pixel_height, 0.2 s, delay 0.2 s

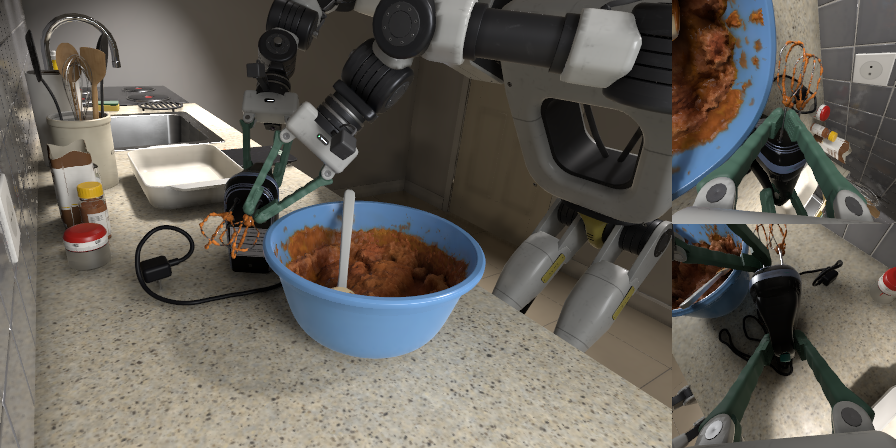R -115 258 751, -3 77 -64, -100 0 4, 29. L -101 252 593, -64 75 -13, -76 -64 3, 2. Camera 381, 2 41 91, 100 -5 0

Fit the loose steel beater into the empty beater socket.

R262177123500500500471 L256206129500500500498
